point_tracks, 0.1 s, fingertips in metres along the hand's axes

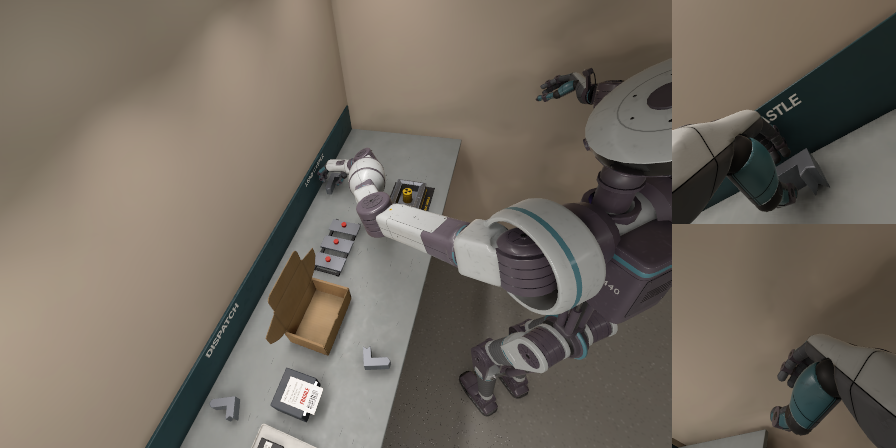R 788 -495 1309, -59 2 81, 57 -70 43, 42, tips 22 27 153, 34 90 154, 9 89 154. L -22 -211 1675, -23 53 82, 94 35 3, 44, tips 21 -25 153, 33 -90 155, 9 -90 155. Base. Camera 1204, -17 -61 -77
0: (580.3, 80.8, 1.212)
1: (540.9, 96.4, 1.296)
2: (546.1, 87.6, 1.323)
3 thumb: (0.022, 0.027, 0.153)
4 index: (0.034, 0.090, 0.154)
5 middle: (0.009, 0.089, 0.154)
10: (336.2, 162.5, 1.577)
11: (336.7, 181.6, 1.676)
12: (324.2, 176.9, 1.674)
13 thumb: (0.021, -0.025, 0.153)
14 index: (0.033, -0.090, 0.155)
15 middle: (0.009, -0.090, 0.155)
base: (0.000, 0.000, 0.000)

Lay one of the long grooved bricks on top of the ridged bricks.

0: (580.4, 80.8, 1.211)
1: (540.9, 96.3, 1.295)
2: (546.1, 87.5, 1.322)
3 thumb: (0.021, 0.026, 0.153)
4 index: (0.034, 0.089, 0.154)
5 middle: (0.009, 0.090, 0.154)
10: (336.4, 164.4, 1.585)
11: (336.9, 183.2, 1.685)
12: (324.5, 178.5, 1.682)
